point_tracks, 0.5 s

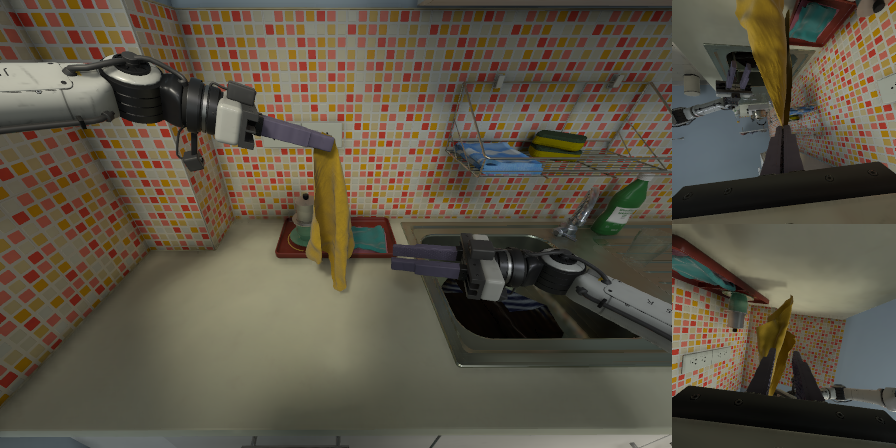R 125 66 483, -96 -5 29, -27 55 -79, 30. L -19 -142 417, 89 10 44, -32 -54 77, 2. Base. Head 0 34. Camera 493, 0 -82 -57
0: (463.7, 261.9, 0.448)
1: (398.0, 247.9, 0.503)
2: (396.3, 264.5, 0.463)
10: (251.2, 121.3, 0.364)
11: (322.0, 139.4, 0.425)
12: (325.6, 143.0, 0.408)
base: (0.000, 0.000, 0.000)
head: (0.001, 0.601)

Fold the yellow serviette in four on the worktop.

0: (455.9, 267.7, 0.437)
1: (390.4, 250.3, 0.494)
2: (387.0, 267.0, 0.454)
10: (253.8, 124.5, 0.367)
11: (321.2, 137.7, 0.436)
12: (326.2, 140.8, 0.419)
head: (0.001, 0.603)
